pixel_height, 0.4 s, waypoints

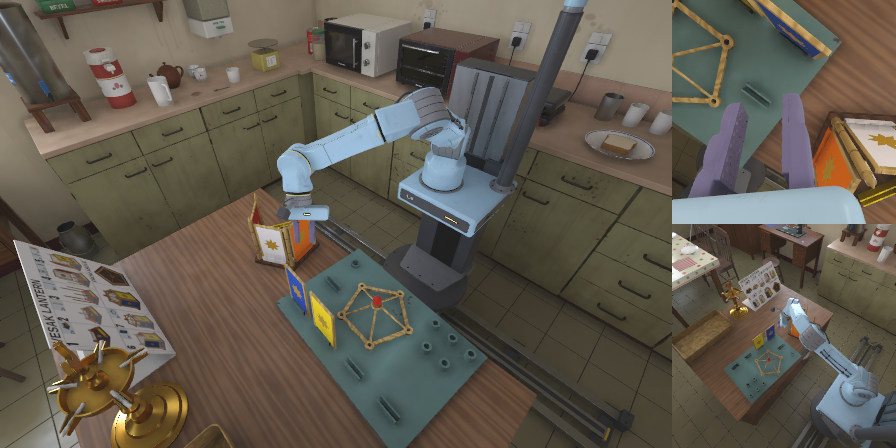R -117 606 592, -3 87 -49, -100 0 6, 28. Base. Camera 843, -2 69 73, 100 3 0

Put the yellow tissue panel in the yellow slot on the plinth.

R310269227500450500500 B500500500
